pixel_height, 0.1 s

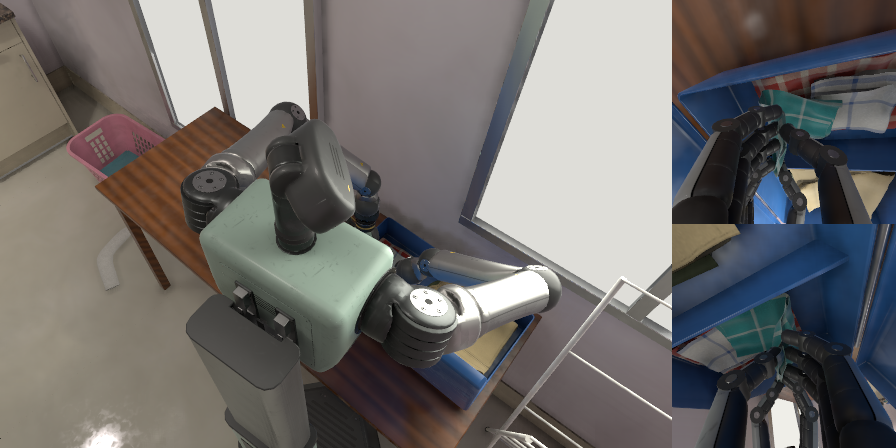R 117 1344 766, -34 89 32, -86 -16 -48, 0, tips 0 -10 146, 23 6 145, 0 7 149, -23 4 144. L 83 1341 849, -2 97 -25, 86 14 49, 0, tips 0 4 144, 23 -11 147, 0 -10 150, -23 -10 147. Base. Camera 1452, 0 80 60, 100 0 0

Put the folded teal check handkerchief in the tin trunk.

R377284098501502497500t500517492i500501500m500474486r500500500 L365260101501502497500t500489495i500500500m500516493r500501500 B500500500
